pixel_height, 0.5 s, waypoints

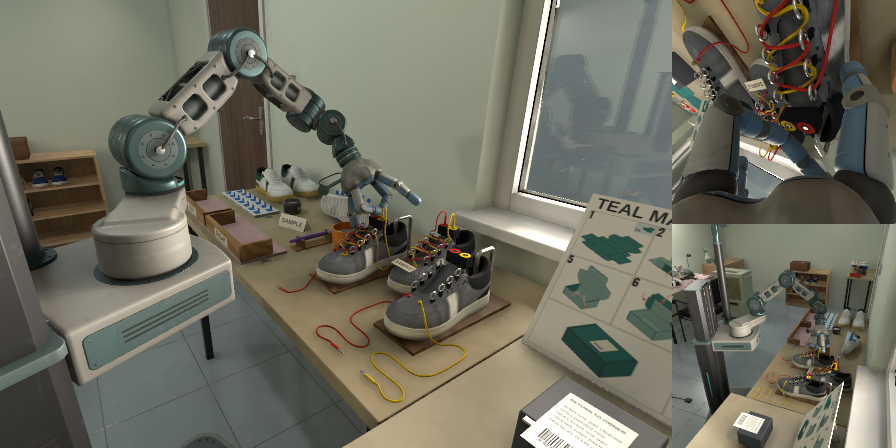R 119 316 882, 50 78 -36, 58 1 82, 0, tips 0 -9 127, 99 0 155, 0 10 127, -97 0 156. Base. Camera 456, 0 35 94, 100 0 0

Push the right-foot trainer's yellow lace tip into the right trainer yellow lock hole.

R382215145533489551512t500494500i522500486m500506500r477500485
